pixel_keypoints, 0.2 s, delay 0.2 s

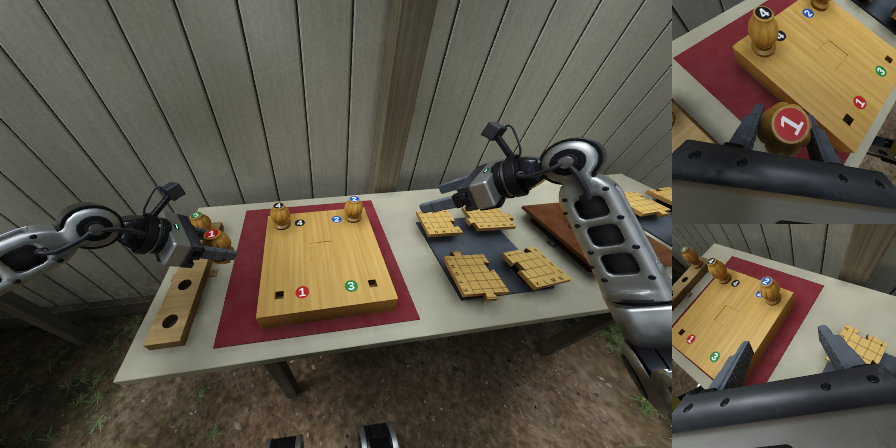R 219 -58 489, -56 15 82, 67 -50 55, 85. L -245 49 495, 53 23 82, 63 53 -56, 52. Base. Camera 1268, 0 -73 -68

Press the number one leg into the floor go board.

R662434500 L363543424429574424419543426 B500500500
